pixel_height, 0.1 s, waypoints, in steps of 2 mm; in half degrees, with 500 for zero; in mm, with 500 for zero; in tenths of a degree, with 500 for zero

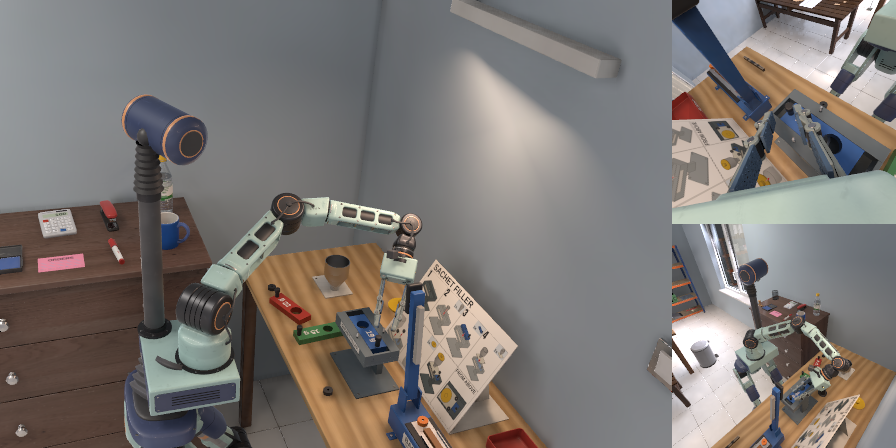R 241 1111 1496, -19 67 -72, -97 -1 24, 35. Base. Camera 2099, 4 48 88, 100 -9 0

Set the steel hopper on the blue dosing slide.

R394306500499459499500 B500501500
